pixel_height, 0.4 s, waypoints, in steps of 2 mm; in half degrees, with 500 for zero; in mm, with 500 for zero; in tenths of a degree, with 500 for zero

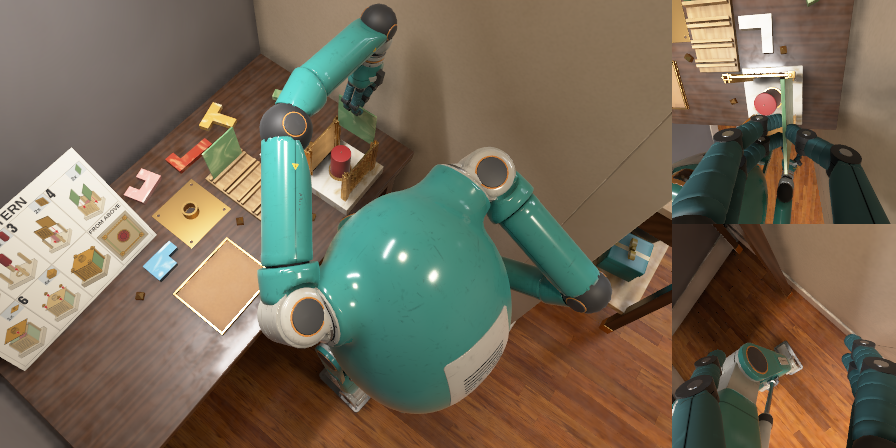R 335 1435 553, -26 91 31, 96 23 15, 126, tips 0 -75 146, 12 74 147, -12 74 147. L 77 963 773, -11 99 -7, 66 12 74, 0, tips 0 9 143, 12 -7 146, -12 -5 146. Base. Camera 2012, 2 90 43, 100 -3 0

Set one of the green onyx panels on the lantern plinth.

R434265289t500500500i500500500m500500500 L355121494500500499500t500475485i500517492m500523487 B499500500
